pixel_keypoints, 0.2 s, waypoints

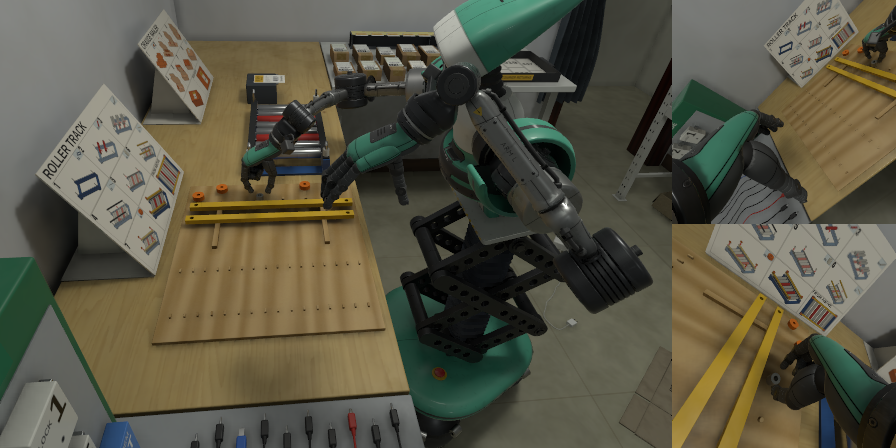R -198 -91 1169, -4 79 61, -100 -3 -2, 16, tips 15 25 124, 15 68 126, 7 43 74, -10 41 66, -22 39 59. L 49 -44 718, -4 79 62, 100 6 -2, 96, tips 15 12 123, 21 -106 124, 4 -106 125, -13 -107 122, -28 -104 102. Base. Camera 710, 4 -78 -62

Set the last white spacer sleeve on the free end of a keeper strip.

R421393509429454508418453508t500500500i500500500m500500500r500500500l500500500 L536354500 B500500500
